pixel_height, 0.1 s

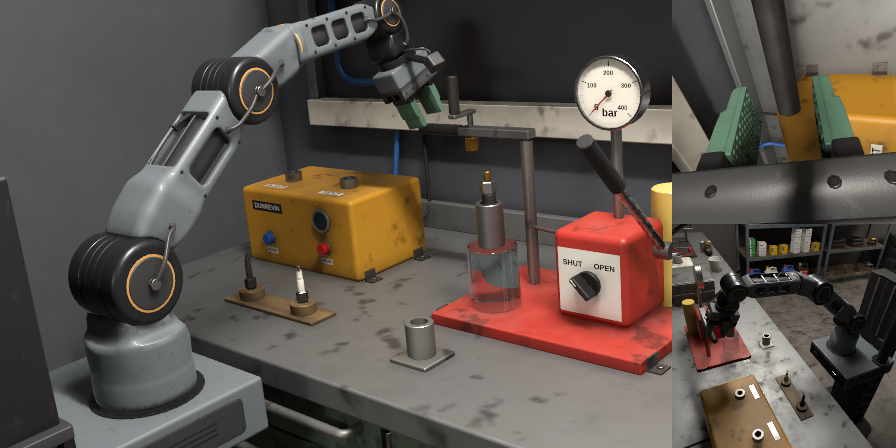R 126 256 1574, 37 92 11, -67 34 -66, 41. Camera 561, -3 27 96, 99 11 0

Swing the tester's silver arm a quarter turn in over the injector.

R430126280500500500492
